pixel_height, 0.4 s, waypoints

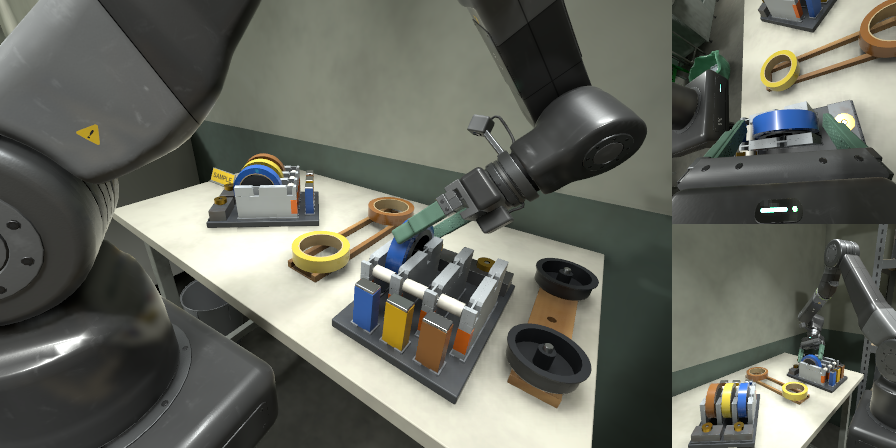R 126 225 401, -69 69 21, 60 39 70, 110. Base. Camera 331, 0 46 89, 100 -1 0

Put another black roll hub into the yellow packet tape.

R466229135484527473460
